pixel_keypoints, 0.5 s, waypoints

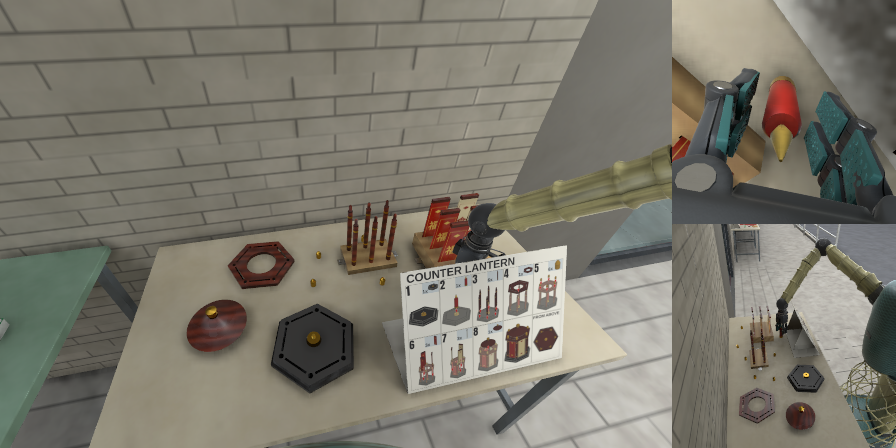R 370 167 871, 0 76 65, -71 46 -54, 54. Base. Head -3 40. Camera 760, 0 -76 -65

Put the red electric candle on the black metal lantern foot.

R636541500626577488620587512 B500500500
